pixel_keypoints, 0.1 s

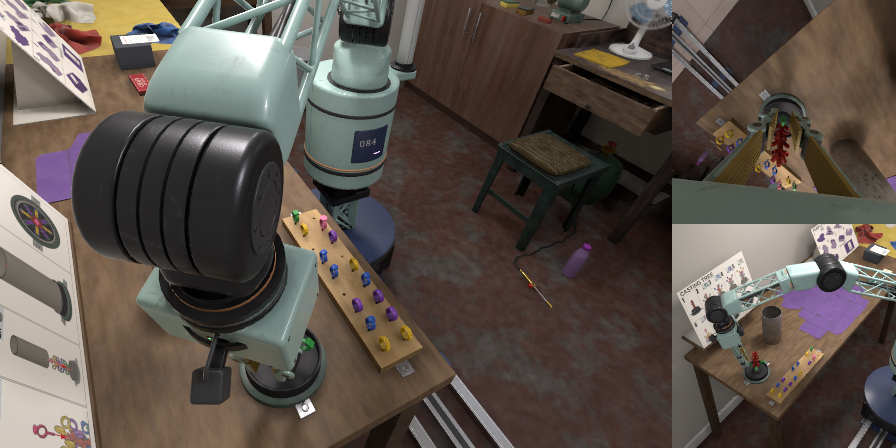R -85 170 506, -2 55 84, -96 -24 14, 26. Base. Camera 579, 8 -74 -67

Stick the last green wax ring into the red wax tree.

R400653444438715451403696455 B500500500
